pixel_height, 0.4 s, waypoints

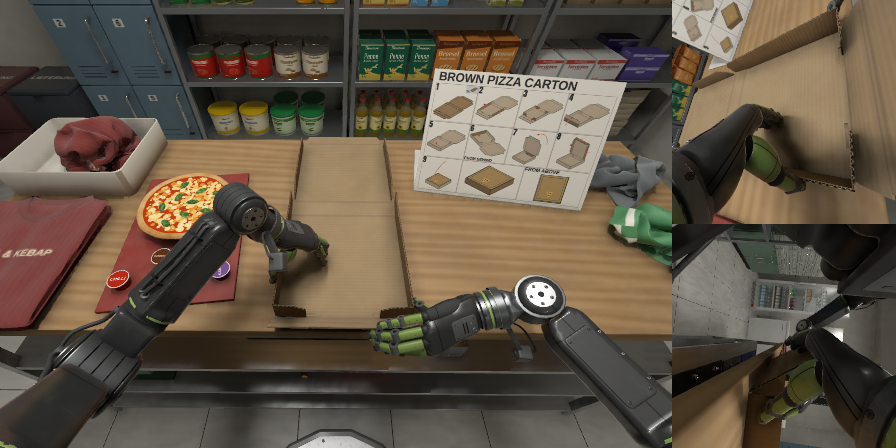R 109 536 234, -70 55 47, -64 -19 -74, 96, tips 17 -18 121, 21 105 124, 4 106 125, -12 107 121, -28 103 103. L -80 551 357, -15 99 -7, -85 -17 -50, 96, tips 15 9 123, 21 -106 124, 3 -107 125, -12 -107 122, -28 -105 102. Base. Head 0 49. Camera 577, 0 75 66, 100 0 0

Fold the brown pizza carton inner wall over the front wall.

R387314050489529506497t483521504i500500501m500500499r500500500l500502499 L298273017496501503500t502498501m503486498l499500500 B500500500 E501499
